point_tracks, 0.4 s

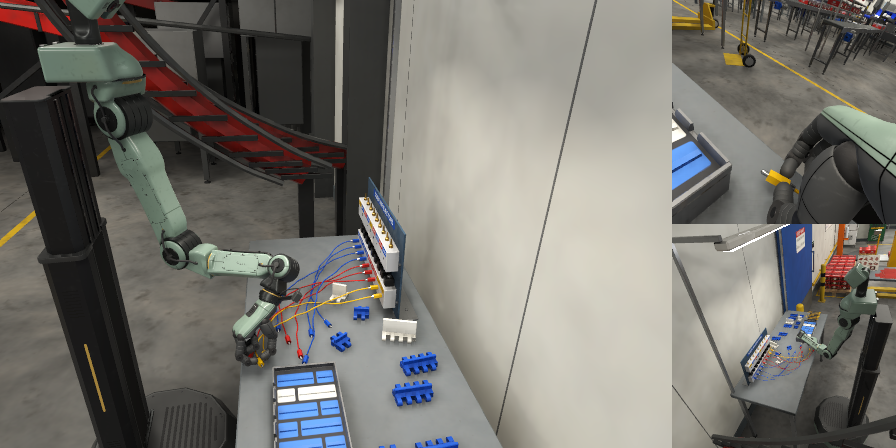R -208 373 1207, 15 98 16, -88 21 -44, 0, tips 22 41 128, 25 66 131, 8 53 77, -14 50 69. Base. Camera 885, 1 -90 -43
0: (249.5, 319.8, 1.187)
1: (261.1, 360.5, 1.211)
2: (254.0, 363.1, 1.202)
3: (0.022, 0.041, 0.128)
4: (0.025, 0.066, 0.131)
5: (0.008, 0.053, 0.077)
6: (-0.014, 0.050, 0.069)
base: (0.000, 0.000, 0.000)

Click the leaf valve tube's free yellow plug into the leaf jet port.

0: (254.8, 285.4, 1.175)
1: (277.2, 324.2, 1.191)
2: (270.7, 328.1, 1.182)
3: (0.023, 0.051, 0.124)
4: (0.026, 0.056, 0.125)
6: (-0.014, 0.052, 0.068)
